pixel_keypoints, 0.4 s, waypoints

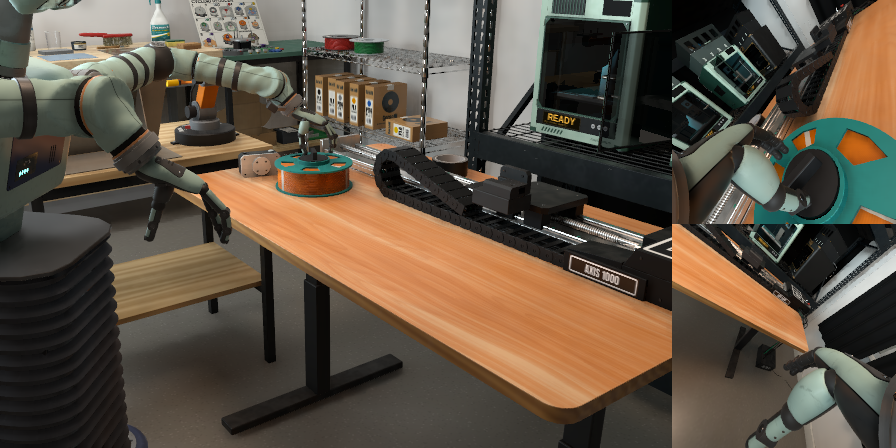R -202 14 956, 0 94 34, 100 -2 6, 81, tips 13 -11 103, 17 87 105, 3 90 105. L -46 -190 1804, 11 96 25, -99 10 3, 52, tips 13 -7 104, 17 -72 106, 4 -72 105. Base. Camera 1273, 0 -94 -34

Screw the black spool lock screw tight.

R345385500t501500500i501502500m500500500 L476318495470388501495384501i500500500m500500500 B500500500
